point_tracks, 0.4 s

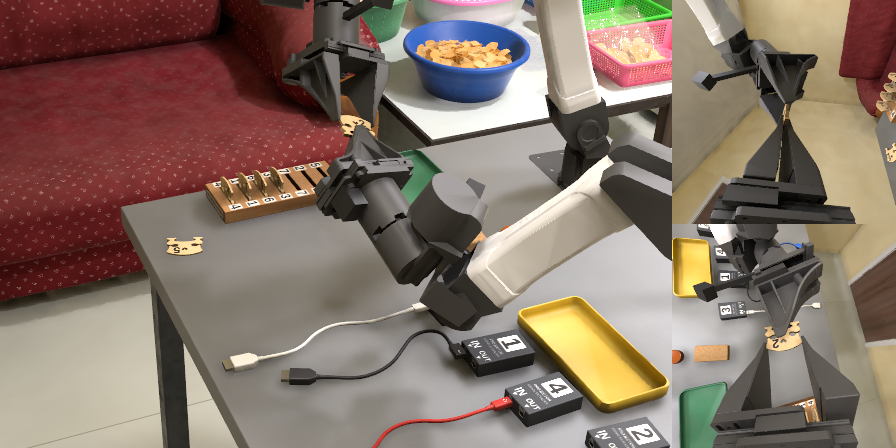R 21 -127 1307, -2 98 -20, -85 -12 -51, 44. L 30 -103 1295, -47 -76 45, -46 65 61, 3. Camera 797, 2 -85 -53
0: (354.8, 16.9, 1.331)
1: (375.9, 118.6, 1.323)
2: (329.7, 109.1, 1.290)
10: (413.6, 211.6, 1.240)
11: (356.5, 140.5, 1.302)
12: (365.9, 126.5, 1.287)

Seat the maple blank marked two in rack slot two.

0: (354.9, 16.8, 1.330)
1: (374.3, 118.2, 1.322)
2: (331.5, 109.5, 1.292)
10: (413.7, 211.5, 1.240)
11: (353.9, 144.3, 1.305)
12: (368.7, 122.4, 1.283)
